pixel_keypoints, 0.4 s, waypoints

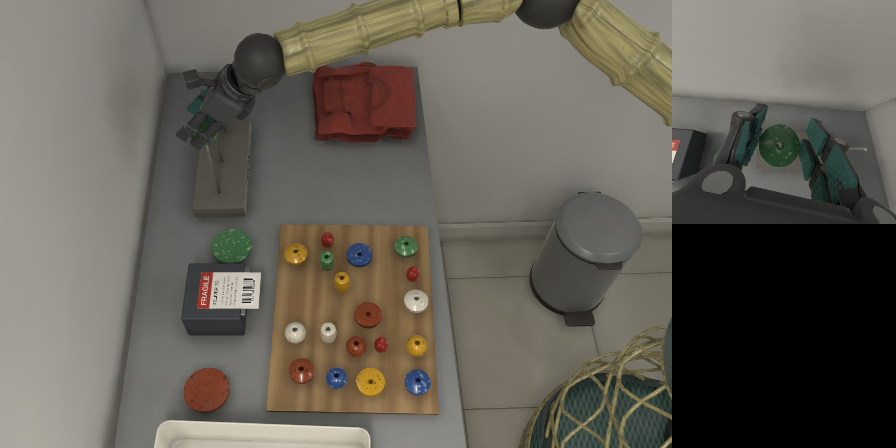R -258 -186 1289, -59 33 73, 20 -82 53, 53. Base. Camera 1234, -1 -55 -84

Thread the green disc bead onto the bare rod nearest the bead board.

R400353561365413559375373555 B500500500
